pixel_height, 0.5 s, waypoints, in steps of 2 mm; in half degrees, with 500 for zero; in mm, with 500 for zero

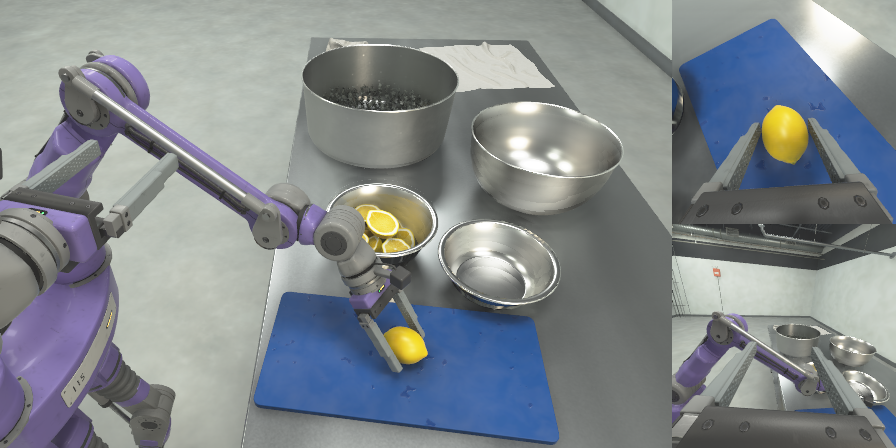R -217 284 427, 22 7 97, 97 3 -23, 80. L 124 701 481, 48 81 -33, -58 1 -82, 69. Camera 1639, 0 66 75, 100 -1 0

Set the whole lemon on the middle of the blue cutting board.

R127157677 L400335481500500500510
